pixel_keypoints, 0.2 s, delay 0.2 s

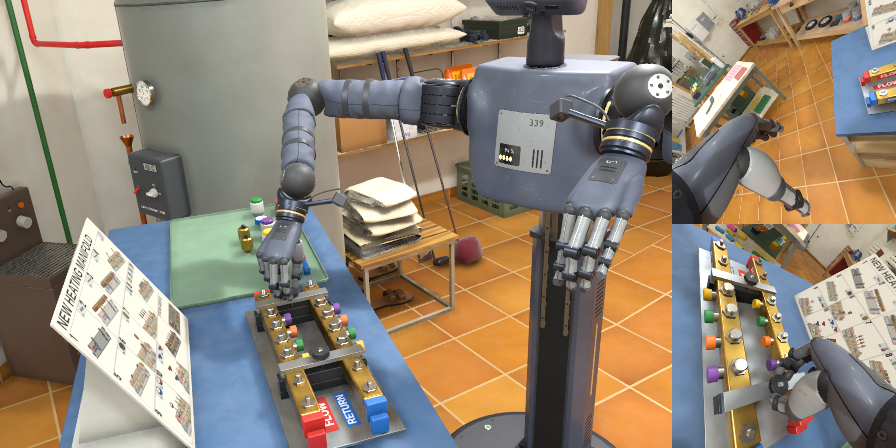R -93 132 1284, 7 92 38, -41 37 -83, 24, tips 15 25 124, 24 64 126, 6 64 126, -10 40 66, -22 39 59. L 318 47 816, 8 92 38, 70 -32 64, 96, tips 15 12 123, 21 -106 124, 4 -106 125, -13 -107 122, -28 -104 102. Base. Camera 682, -8 -92 -38

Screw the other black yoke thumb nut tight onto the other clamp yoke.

R447514501458593490448598511t503528491i498483495m499486494r500500495l501500497 L753420500 B500500500
